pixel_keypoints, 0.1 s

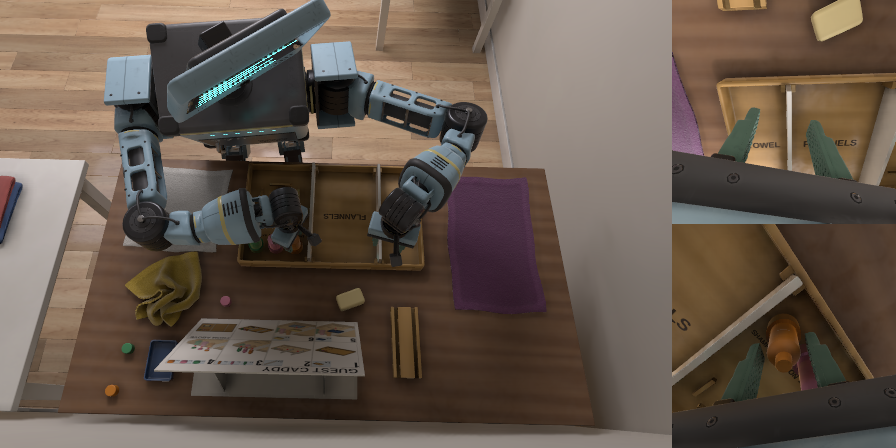R -118 44 1166, -1 40 92, -43 82 -37, 46. L 131 51 1061, -2 39 92, -96 -26 9, 52. Base. Camera 1157, 1 -39 -92

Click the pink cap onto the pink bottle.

R452489474 L558502500 B500500500
